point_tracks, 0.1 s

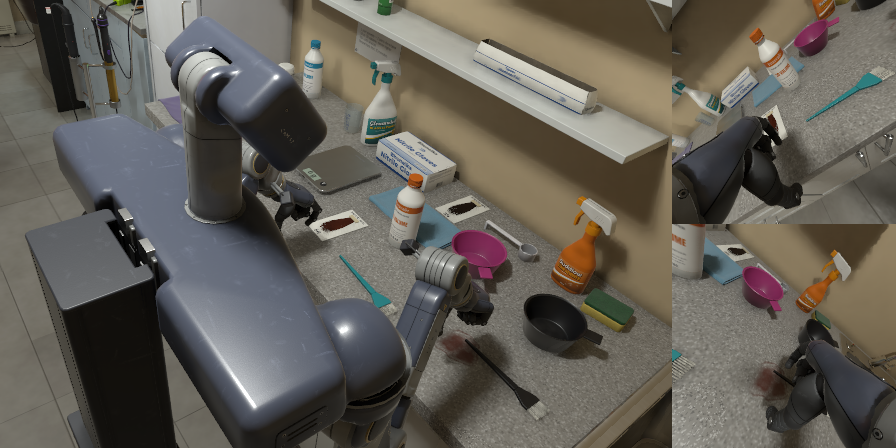R 232 194 1098, -11 78 62, 81 -30 51, 42, tips 15 7 121, 15 84 118, 6 43 75, -10 40 67, -21 39 60. L -91 12 1262, -11 78 62, -81 29 -51, 41, tips 15 -6 122, 16 -79 112, 6 -43 75, -10 -40 66, -22 -39 59. Base. Camera 1797, 10 -78 -62
0: (468.6, 278.1, 1.024)
1: (442.0, 328.3, 1.082)
2: (464.0, 316.1, 1.114)
3: (0.015, 0.007, 0.121)
4: (0.015, 0.084, 0.118)
5: (0.006, 0.043, 0.075)
6: (-0.010, 0.040, 0.067)
7: (-0.021, 0.039, 0.060)
10: (298.2, 184.6, 1.188)
11: (283.2, 232.3, 1.247)
12: (305.9, 224.3, 1.277)
13: (0.015, -0.006, 0.122)
14: (0.016, -0.079, 0.112)
15: (0.006, -0.043, 0.075)
16: (-0.010, -0.040, 0.066)
17: (-0.022, -0.039, 0.059)
base: (0.000, 0.000, 0.000)

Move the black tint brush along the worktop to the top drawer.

0: (492.4, 289.4, 1.006)
1: (466.4, 338.3, 1.068)
2: (483.5, 328.4, 1.092)
3: (0.016, 0.017, 0.107)
4: (0.016, 0.076, 0.107)
7: (-0.022, 0.039, 0.060)
10: (318.8, 193.0, 1.174)
11: (304.8, 240.0, 1.236)
12: (323.2, 233.4, 1.261)
13: (0.016, -0.017, 0.107)
14: (0.016, -0.076, 0.108)
15: (0.006, -0.044, 0.074)
17: (-0.021, -0.039, 0.059)
